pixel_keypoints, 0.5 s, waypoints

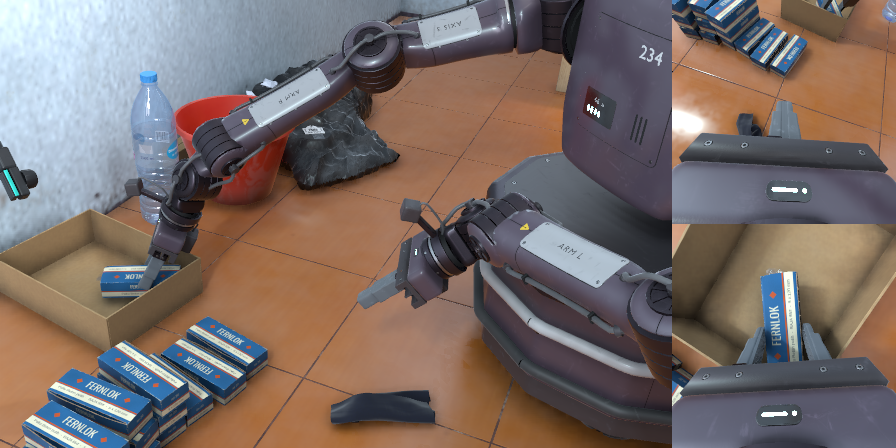R -331 86 1283, -49 77 42, -6 -51 86, 50. L 47 109 1062, -76 49 43, 15 -51 85, 0. Camera 798, 4 -86 -52

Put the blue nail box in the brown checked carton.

R341505505311597507316566503 L597552500
